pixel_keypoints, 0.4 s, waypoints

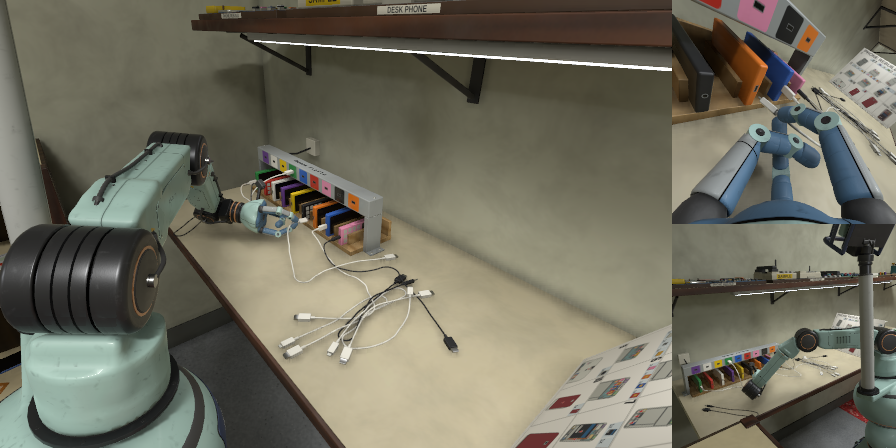R -116 -5 1054, 98 17 -11, -18 47 -86, 12, tips 0 29 102, 6 -3 142, -5 -3 141. Base. Camera 536, 1 -89 -46

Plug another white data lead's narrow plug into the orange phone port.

R419469484460489500455503501t500500500i487499493m513499492 B500500500
